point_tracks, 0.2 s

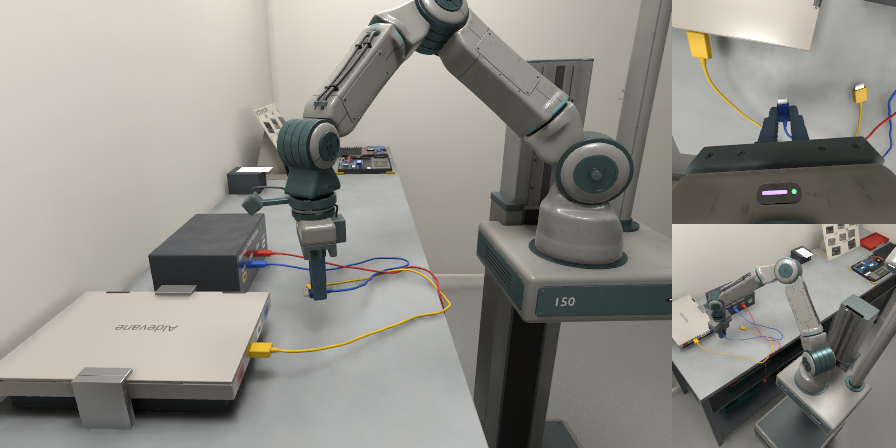R -27 100 691, 5 95 32, -17 -31 93, 16. Base. Camera 398, -3 -94 -33
0: (312.7, 213.9, 0.653)
1: (319.2, 292.4, 0.675)
2: (316.0, 282.2, 0.708)
base: (0.000, 0.000, 0.000)

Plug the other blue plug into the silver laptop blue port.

0: (296.3, 223.5, 0.643)
1: (301.4, 300.6, 0.672)
2: (302.8, 294.4, 0.691)
